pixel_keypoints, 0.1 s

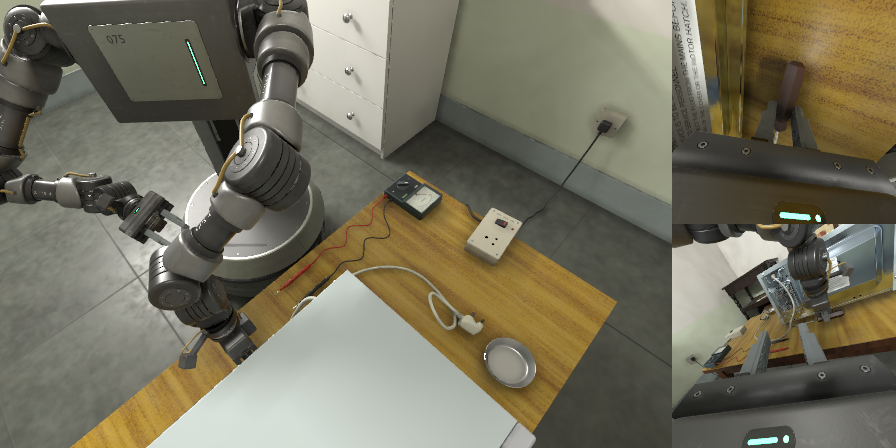R -355 24 785, 85 42 -34, -51 81 -28, 40. L -174 292 749, 32 76 57, -60 -30 74, 21. Camera 801, -6 -58 -81

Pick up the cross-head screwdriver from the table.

R305481500348497494332532507 L368666473396711465401720486
